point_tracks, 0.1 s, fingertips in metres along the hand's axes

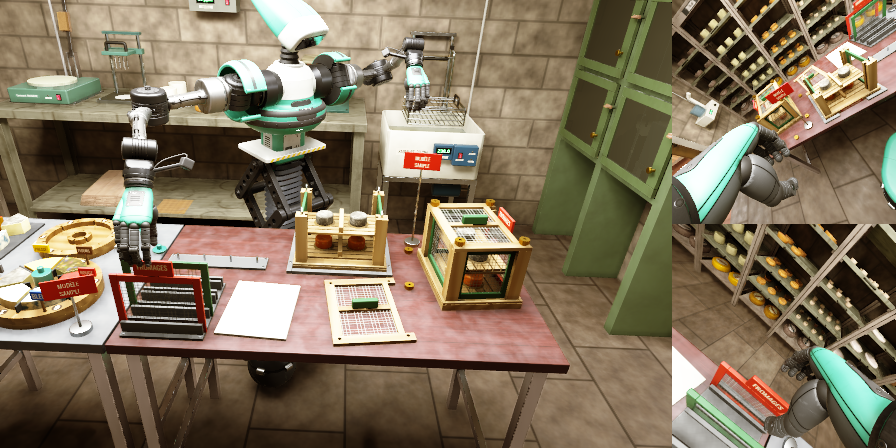R -410 58 996, -3 88 47, 12 47 -88, 69, tips 15 5 125, 21 88 126, 4 89 126, -12 89 122, -27 90 109. L 265 -420 1623, -4 88 47, -10 -47 88, 32, tips 15 -24 124, 21 -70 125, 4 -70 125, -13 -71 122, -28 -73 109. Base. Camera 766, 3 -88 -47
0: (139.0, 199.7, 0.940)
1: (153.1, 239.3, 1.035)
2: (143.2, 260.2, 0.957)
3 thumb: (0.015, 0.005, 0.125)
4 index: (0.021, 0.088, 0.126)
5 middle: (0.004, 0.089, 0.126)
6 ring: (-0.012, 0.089, 0.122)
7 little: (-0.027, 0.090, 0.109)
10: (413.0, 70.9, 1.567)
11: (407.3, 104.0, 1.646)
12: (410.8, 107.5, 1.601)
13 thumb: (0.015, -0.024, 0.124)
14 index: (0.021, -0.070, 0.125)
15 middle: (0.004, -0.070, 0.125)
16 ring: (-0.013, -0.071, 0.122)
17 little: (-0.028, -0.073, 0.109)
base: (0.000, 0.000, 0.000)

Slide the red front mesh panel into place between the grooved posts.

0: (139.2, 200.3, 0.940)
1: (153.1, 240.0, 1.034)
2: (143.4, 260.5, 0.958)
3 thumb: (0.015, 0.006, 0.125)
5 middle: (0.004, 0.086, 0.126)
6 ring: (-0.012, 0.087, 0.122)
7 little: (-0.027, 0.088, 0.109)
10: (413.0, 70.9, 1.567)
11: (407.4, 104.0, 1.646)
12: (410.9, 107.6, 1.601)
14 index: (0.021, -0.071, 0.125)
16 ring: (-0.013, -0.070, 0.122)
17 little: (-0.028, -0.072, 0.109)
